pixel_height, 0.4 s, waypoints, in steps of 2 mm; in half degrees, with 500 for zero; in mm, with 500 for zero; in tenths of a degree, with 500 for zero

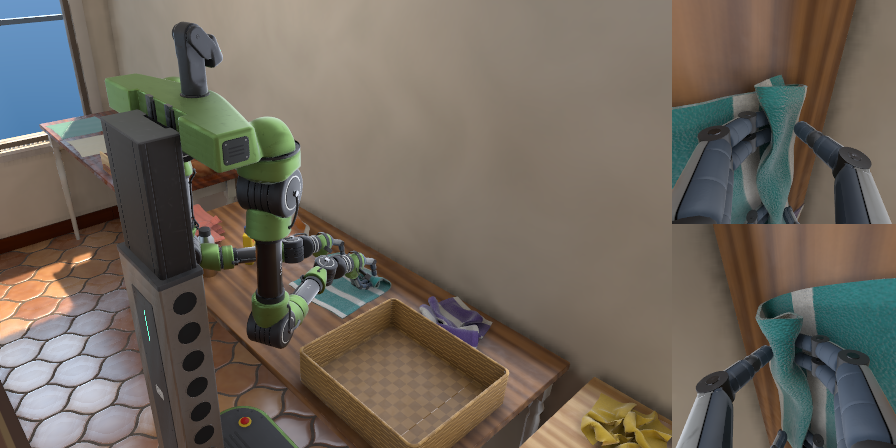R 128 1081 1583, 52 73 45, -55 68 -47, 22, tips 0 -20 146, 12 19 147, -12 19 147. L 21 1082 1705, 52 73 44, 55 -68 48, 22, tips 0 20 146, 12 -19 147, -12 -19 147. Base. Camera 1920, 0 48 88, 100 -1 0

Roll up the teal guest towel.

R369277420500500500489t500506500i500494500m500494500 L338258419500500500489t500494500i500506500m500505500 B500500500
